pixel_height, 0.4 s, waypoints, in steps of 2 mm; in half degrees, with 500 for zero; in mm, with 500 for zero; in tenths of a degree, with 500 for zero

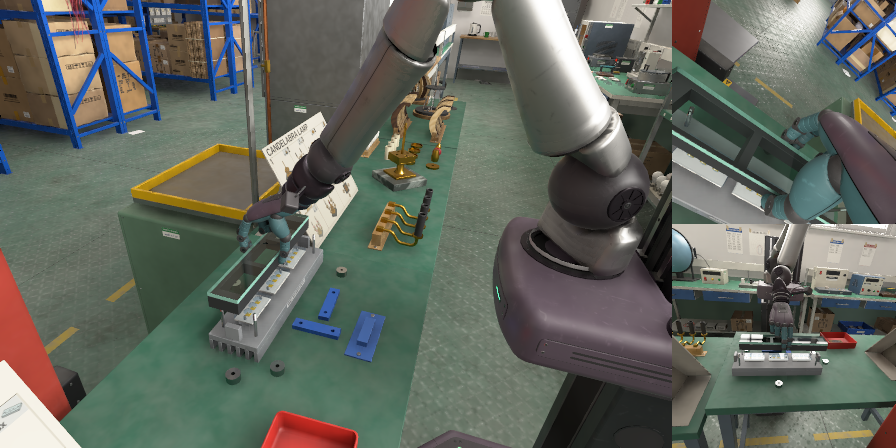R -118 434 643, -3 100 1, -95 -3 31, 51, tips 15 13 125, 23 78 125, 7 78 125, -10 42 56, -22 41 51. Base. Camera 1376, 2 49 87, 100 -4 0

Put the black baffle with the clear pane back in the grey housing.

R272251469500500499486t501523496i499488498m499488497r499500501l501499501 B500500500
